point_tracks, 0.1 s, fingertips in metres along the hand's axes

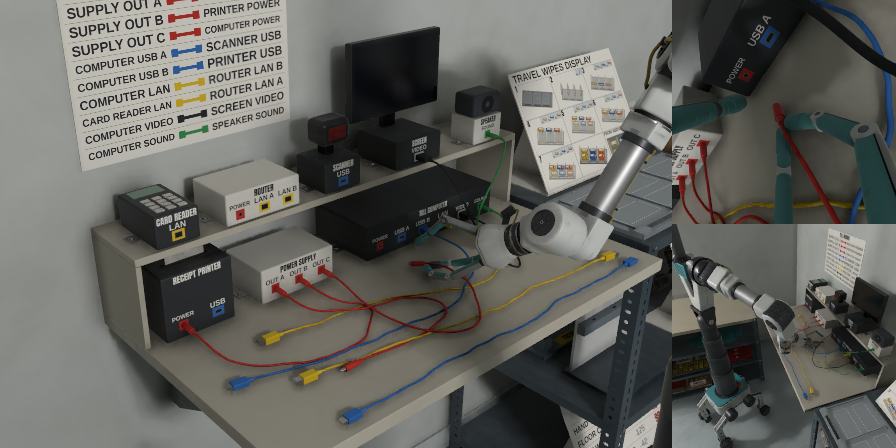R 184 79 1589, -65 24 72, 41 91 7, 27, tips 0 -47 199, 6 4 200, -6 3 200. Base. Camera 1621, -1 -91 -42
0: (476.4, 249.9, 1.503)
1: (423.8, 252.3, 1.588)
2: (433.5, 274.2, 1.591)
3 thumb: (0.000, -0.047, 0.199)
4 index: (0.006, 0.004, 0.200)
5 middle: (-0.006, 0.003, 0.200)
base: (0.000, 0.000, 0.000)

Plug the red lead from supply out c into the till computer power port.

0: (480.6, 261.3, 1.503)
1: (425.9, 250.9, 1.581)
2: (431.6, 273.1, 1.591)
4 index: (0.005, 0.003, 0.199)
5 middle: (-0.005, 0.003, 0.199)
